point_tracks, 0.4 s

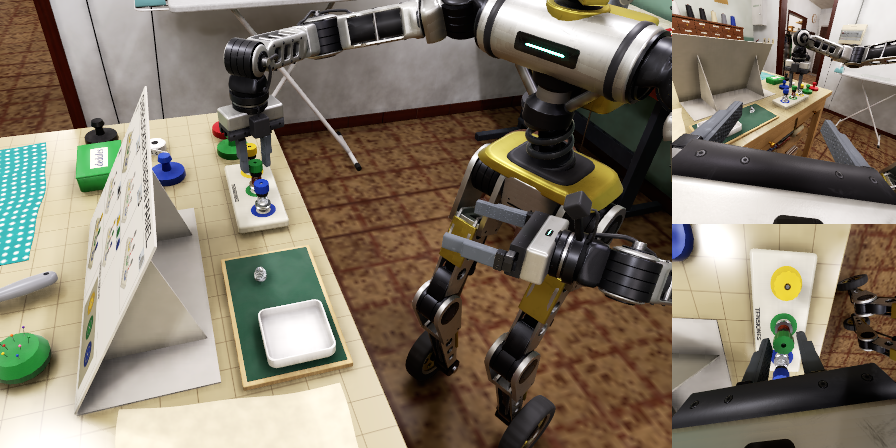R -157 -119 1053, -2 78 62, 84 -33 43, 35. L 187 1 765, -83 -30 47, 55 -40 73, 110. Base. Camera 656, 2 -78 -63
0: (249.3, 104.9, 0.978)
1: (241.3, 165.5, 1.041)
2: (267.1, 157.7, 1.065)
10: (554.6, 250.9, 0.709)
11: (483.9, 206.1, 0.812)
12: (449.4, 242.9, 0.717)
base: (0.000, 0.000, 0.000)

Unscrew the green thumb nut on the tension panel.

0: (249.2, 104.8, 0.978)
1: (243.9, 162.3, 1.050)
2: (264.2, 160.6, 1.056)
10: (554.6, 250.8, 0.709)
11: (484.0, 206.1, 0.812)
12: (449.5, 242.8, 0.717)
